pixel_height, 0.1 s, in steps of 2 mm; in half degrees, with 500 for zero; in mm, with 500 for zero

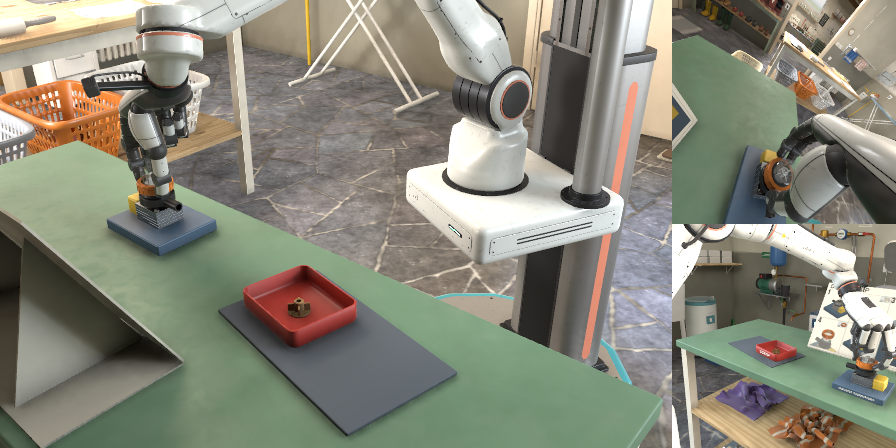R -311 478 1061, 1 100 1, -50 0 86, 57, tips 22 27 177, 34 105 178, 9 105 178, -14 61 80, -31 59 73. Camera 1355, -1 47 88, 100 2 0

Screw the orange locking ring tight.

R154176439500457501503t499499500i500501500m500501500r500500500l501500500
